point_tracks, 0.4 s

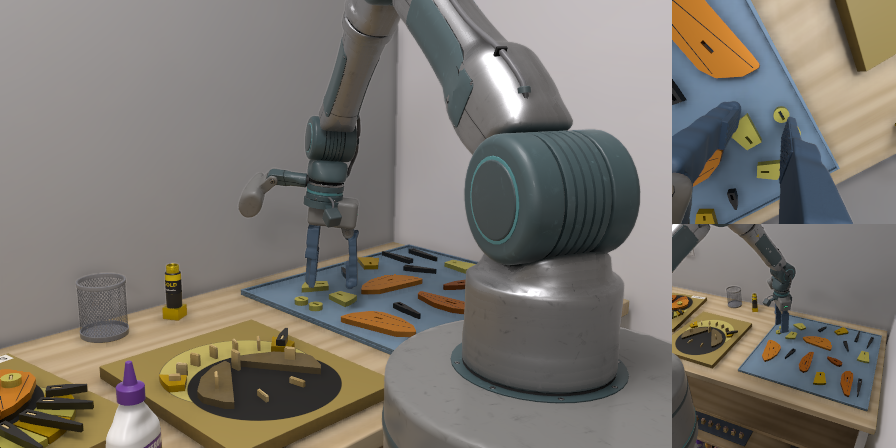R -36 97 1342, -11 97 24, -99 -12 4, 53. Base. Camera 472, 0 -97 -24
0: (321.8, 212.0, 1.314)
1: (335.4, 280.6, 1.341)
2: (294.2, 275.5, 1.344)
base: (0.000, 0.000, 0.000)

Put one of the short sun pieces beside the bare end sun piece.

0: (332.3, 218.7, 1.364)
1: (345.2, 285.8, 1.383)
2: (309.3, 277.2, 1.412)
